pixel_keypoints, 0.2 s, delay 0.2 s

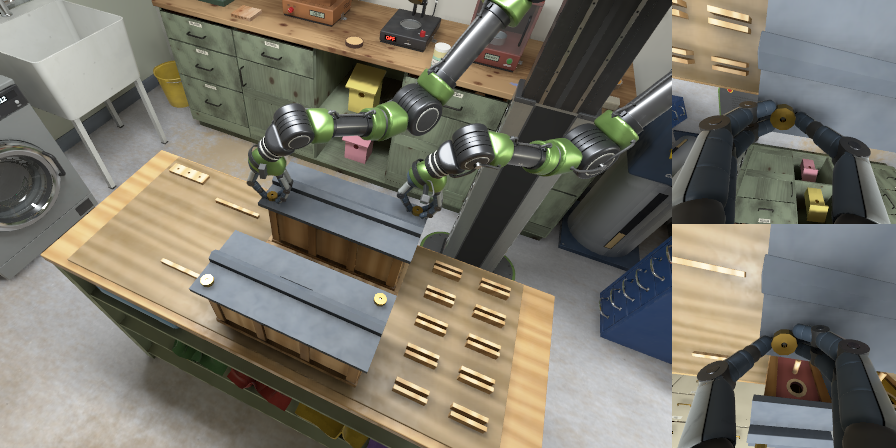R -167 -77 972, -3 62 78, 99 13 -6, 22, tips 0 -21 145, 12 18 146, -12 18 146. L 210 -38 960, -3 63 78, -95 -26 17, 19, tips 0 19 144, 12 -17 146, -12 -16 146. Base. Camera 936, 4 -62 -78

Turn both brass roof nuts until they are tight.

R431403500434450506436459495t500514495i500490497m500489496 L590426500578472504582481496t500486495i500510497m500509497 B500500500
